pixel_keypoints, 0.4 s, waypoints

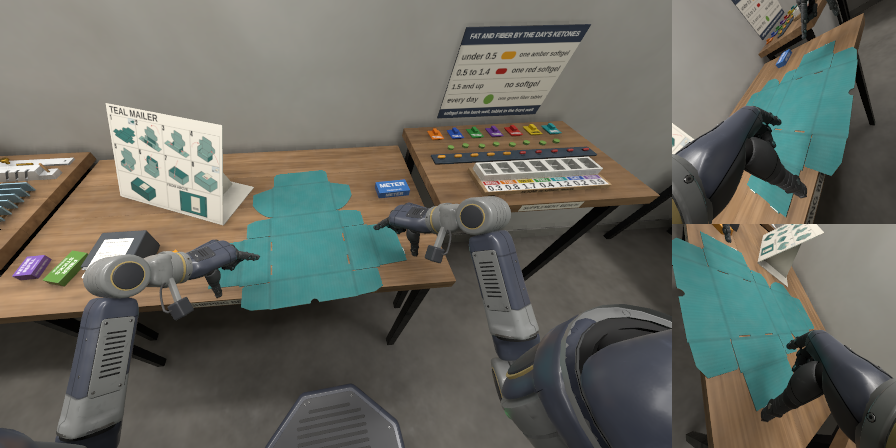R 153 39 649, -5 52 85, -78 -56 30, 72, tips 15 -12 123, 15 106 124, 6 43 75, -10 40 66, -21 39 60. L -236 121 602, 11 53 84, -64 69 -35, 72, tips 15 12 123, 15 -106 124, 6 -43 75, -10 -40 66, -21 -39 60. Base. Head -9 50. Camera 622, 0 -64 -77

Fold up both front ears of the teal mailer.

R556505491555555495526530478t500500500i500500500m500500500r500500500l500500500 L375541500387593502415554498t500500500i500500500m500500500r500500500l500500500 B500500500
